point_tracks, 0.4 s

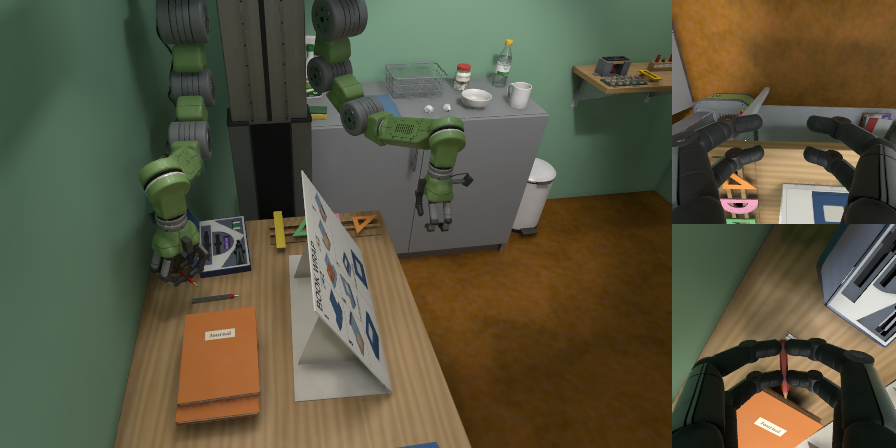R -343 117 1050, -6 79 62, 67 -43 61, 2, tips 18 -9 130, 18 9 130, -18 9 130, -18 -9 130. L 248 -6 1230, -3 78 62, 16 62 -77, 42, tips 18 29 131, 18 -29 131, -18 -29 131, -18 29 130. Base. Camera 1703, 2 -78 -63
0: (174.1, 233.7, 0.976)
1: (178.2, 277.3, 1.043)
2: (186.7, 272.5, 1.056)
3: (0.018, -0.009, 0.130)
4: (0.018, 0.009, 0.130)
5: (-0.018, 0.009, 0.130)
6: (-0.018, -0.009, 0.130)
10: (436.6, 182.9, 1.155)
11: (433.1, 228.3, 1.206)
12: (425.6, 213.8, 1.254)
13: (0.018, 0.029, 0.131)
14: (0.018, -0.029, 0.131)
15: (-0.018, -0.029, 0.131)
16: (-0.018, 0.029, 0.130)
base: (0.000, 0.000, 0.000)

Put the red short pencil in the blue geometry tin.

0: (189.8, 219.2, 1.001)
1: (195.5, 263.2, 1.067)
2: (199.2, 257.3, 1.083)
3: (0.019, -0.008, 0.129)
4: (0.018, 0.004, 0.128)
5: (-0.018, 0.005, 0.127)
6: (-0.018, -0.003, 0.128)
10: (436.6, 182.8, 1.156)
11: (433.1, 228.3, 1.206)
12: (425.5, 213.6, 1.254)
16: (-0.018, 0.029, 0.131)
